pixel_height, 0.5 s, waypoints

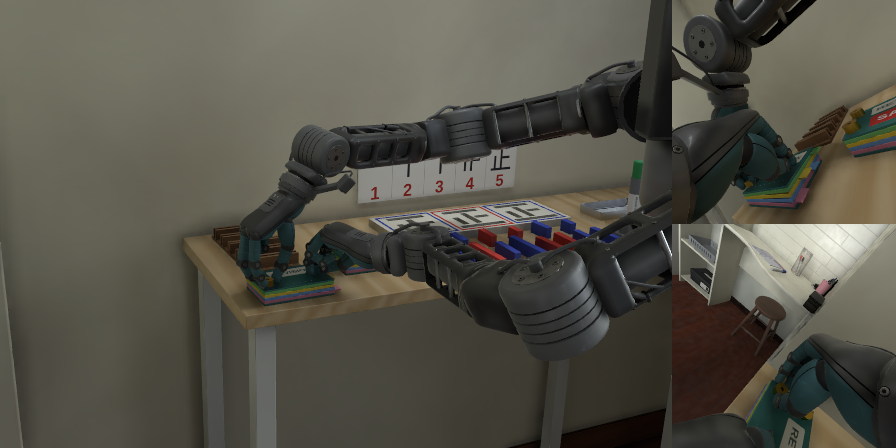R -102 498 1278, -1 100 -1, -84 -1 -54, 11, tips 14 33 123, 23 60 125, 6 59 124, -10 41 60. L -24 504 1332, -58 74 34, 64 67 -38, 0, tips 15 -48 122, 25 -50 126, 7 -51 126, -10 -41 62. Base. Camera 541, 0 30 95, 100 -2 0

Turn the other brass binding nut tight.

R268277041499614499489t503516494i499491496m499493497r500502496 L316272031499500499500t500500500i497507498m500506498r500500500 B500500500
